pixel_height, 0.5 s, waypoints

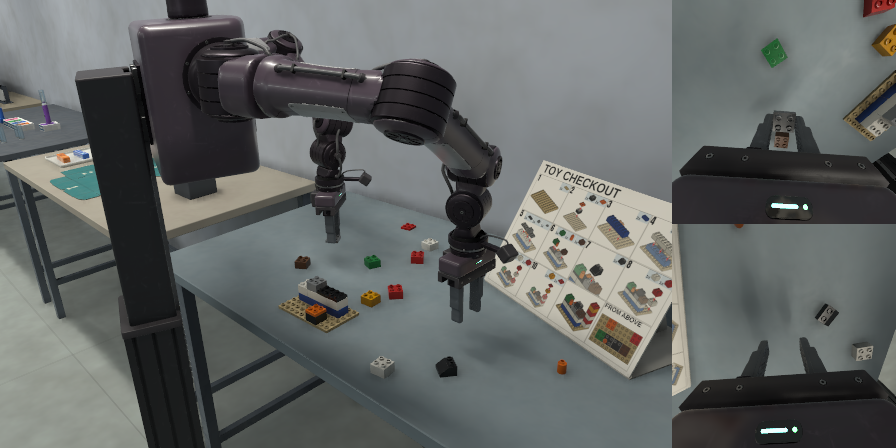R 204 575 971, -1 100 0, -74 -1 -67, 44. L -45 568 1352, 0 100 0, -26 0 -97, 31. Base. Camera 658, -3 37 93, 100 7 0

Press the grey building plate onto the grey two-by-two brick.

R545335065500502500500 L311255100500551501469 B500500500
